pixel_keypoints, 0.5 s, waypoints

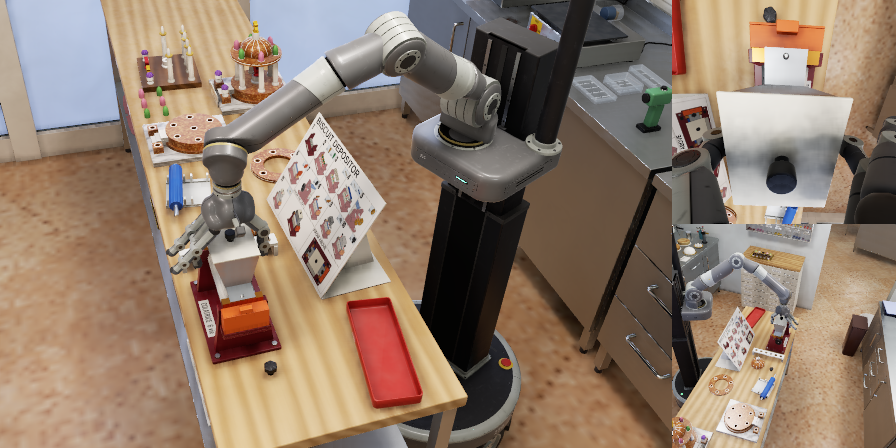R -235 66 1681, -6 77 64, -94 17 -29, 124, tips 0 -75 176, 30 125 157, 0 73 179, -30 123 159. Base. Camera 1333, 5 -77 -64

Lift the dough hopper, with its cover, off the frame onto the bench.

R392483503426537503361556502t500500500i500500500m500500500r500502499 B500500500
